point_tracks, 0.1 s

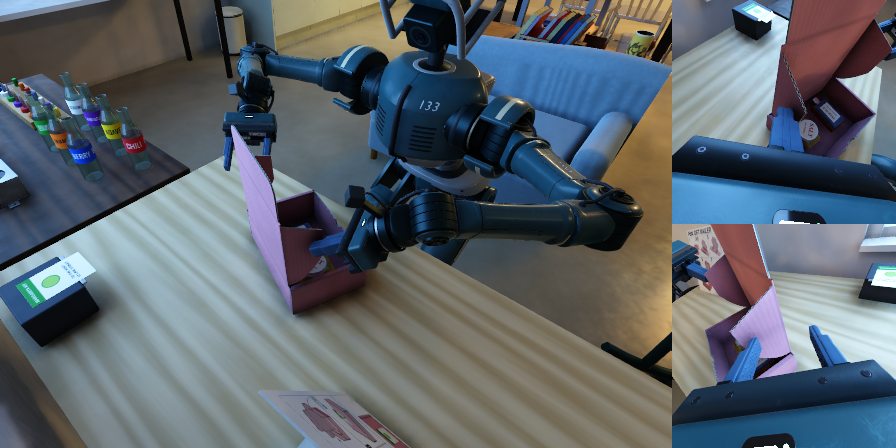R -193 -127 850, -3 92 -39, -100 -3 0, 68. L -29 41 668, -79 23 57, 32 -64 70, 0. Base. Camera 671, 2 -73 -68
0: (250.9, 117.7, 0.897)
1: (265.4, 164.2, 0.851)
2: (224.3, 163.0, 0.850)
10: (378.2, 231.6, 0.599)
11: (319.8, 243.4, 0.675)
12: (315.6, 251.5, 0.661)
base: (0.000, 0.000, 0.000)

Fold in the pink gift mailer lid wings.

0: (248.8, 125.9, 0.887)
1: (270.5, 169.8, 0.839)
2: (227.9, 171.9, 0.830)
10: (370.5, 230.0, 0.603)
11: (314.5, 240.3, 0.681)
12: (309.8, 248.1, 0.668)
